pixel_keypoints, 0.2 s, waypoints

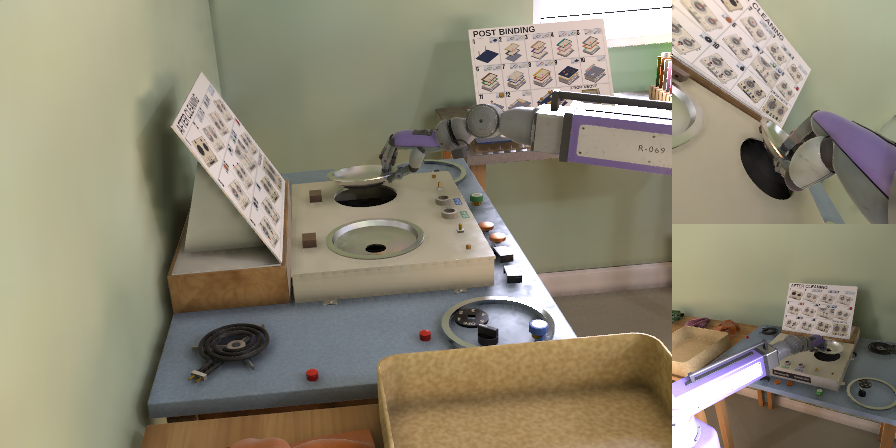R 112 -100 1626, -42 76 50, -86 -50 5, 0, tips 17 45 119, 20 58 121, 4 53 122, -12 56 118, -27 57 107. Base. Camera 662, -8 -92 -39

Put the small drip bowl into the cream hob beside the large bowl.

R579360502556433502548426502t500532479i500475489m501478486r500498499l500501500 B500500500
